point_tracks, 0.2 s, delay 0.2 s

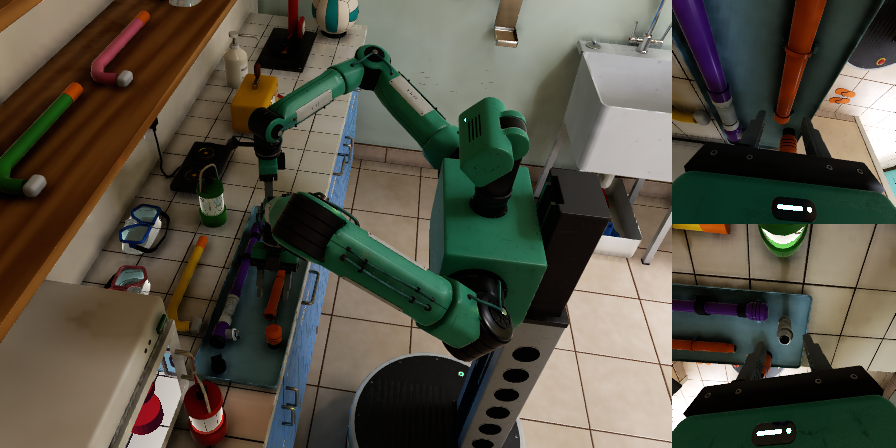R -184 -95 1563, -6 73 68, -11 -69 72, 55. L -154 168 1388, -10 94 32, 99 13 -7, 52. Camera 2022, 5 -73 -69
0: (266.6, 152.7, 1.481)
1: (268.1, 197.1, 1.536)
2: (267.4, 179.6, 1.590)
10: (275.4, 246.2, 1.350)
11: (286.5, 294.1, 1.386)
12: (257.5, 290.0, 1.391)

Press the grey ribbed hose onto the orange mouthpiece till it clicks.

0: (267.7, 164.0, 1.507)
1: (269.1, 207.3, 1.562)
2: (268.4, 189.7, 1.616)
10: (275.5, 255.6, 1.372)
11: (286.3, 302.6, 1.407)
12: (257.8, 298.4, 1.412)
